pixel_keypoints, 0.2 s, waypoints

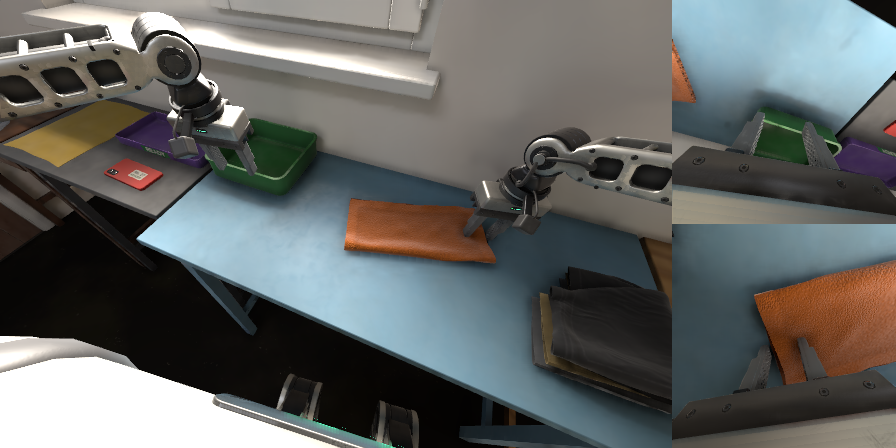R 305 17 544, -9 59 80, -99 -14 -1, 38. L -193 -114 495, 5 46 89, -97 -20 16, 54. Base. Head 14 52. Camera 1232, 0 -62 -78

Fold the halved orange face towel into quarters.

R675455505651514504627510504 L369333501 B500500500
